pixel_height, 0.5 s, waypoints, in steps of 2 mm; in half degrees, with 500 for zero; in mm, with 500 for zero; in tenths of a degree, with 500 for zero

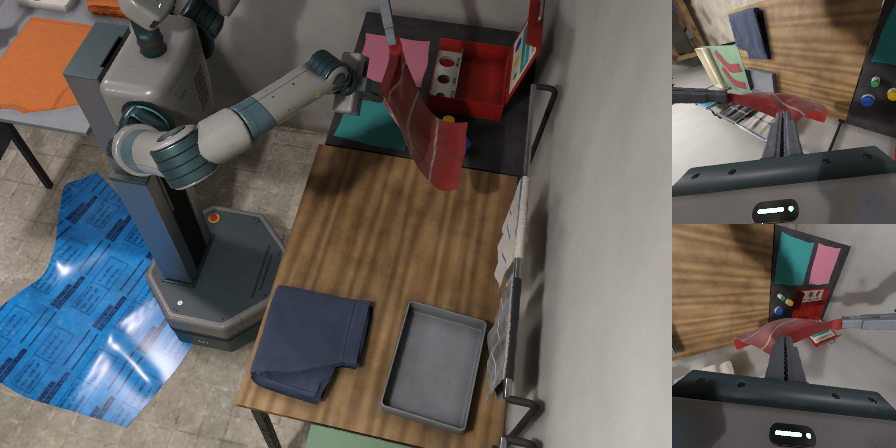R 74 1086 1067, 44 76 47, 19 -60 78, 2. L 119 1085 1263, 20 75 -62, 16 60 78, 2. Base. Camera 2436, -2 84 54, 100 2 0

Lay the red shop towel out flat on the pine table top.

R381099671500500501503 L396043672500500501498 B494500500
